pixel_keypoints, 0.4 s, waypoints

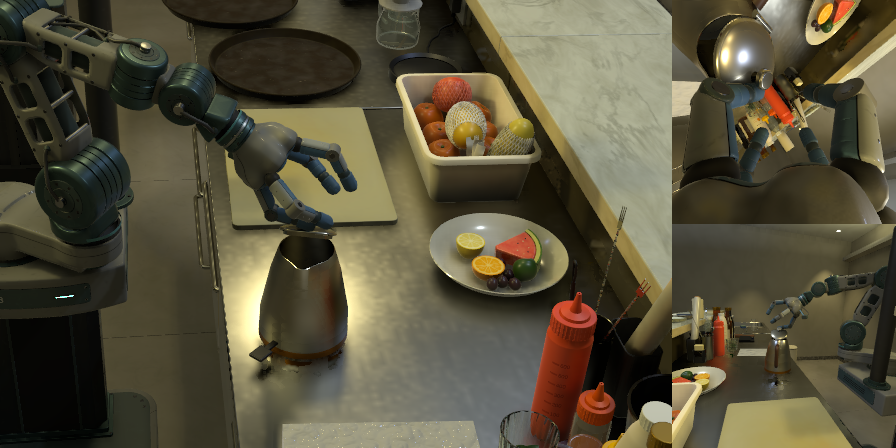R -14 -33 1673, 76 59 28, 64 -60 -48, 74, tips 0 -47 157, 46 0 157, 0 46 157, -46 0 157. Camera 1169, 5 -83 -56

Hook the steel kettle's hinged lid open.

R432355512473456512514396511t500499500i500500500m500500500r500500500
